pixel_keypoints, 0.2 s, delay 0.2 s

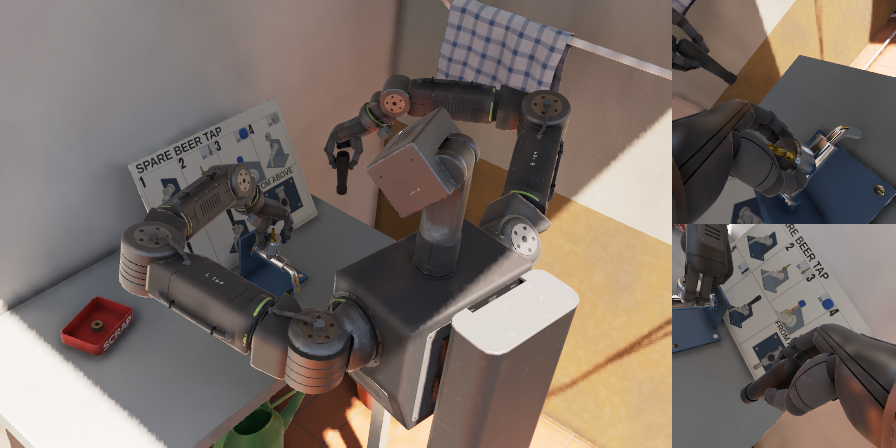R 16 -131 1689, -7 80 60, -97 -19 14, 20, tips 13 22 104, 21 56 105, 4 55 105, -9 36 47, -19 35 43. L -131 35 1619, -7 80 60, -79 32 -52, 36, tips 13 -14 104, 20 -62 105, 5 -63 105, -8 -35 48, -18 -35 43. Base. Camera 1130, 6 -80 -60

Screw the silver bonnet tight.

R510336499512410500500407499t500512497i499493498m500495498r500500500l500500500 L438453500432537493440511506t500502500i500497500m500498500r500500501l501501501 B500500500
